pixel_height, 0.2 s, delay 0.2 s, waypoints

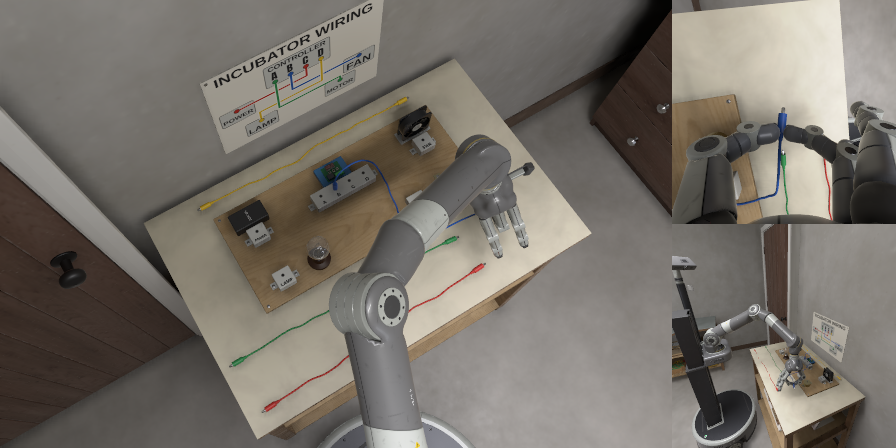R 355 1360 535, 29 96 1, 32 -9 -94, 4, tips 0 -17 159, 30 95 176, 0 9 160, -30 94 176. Base. Camera 1453, 0 94 35, 100 0 0

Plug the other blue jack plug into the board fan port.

R491205111495523525496t500516489i500500500m500477483r500500500 B501500500
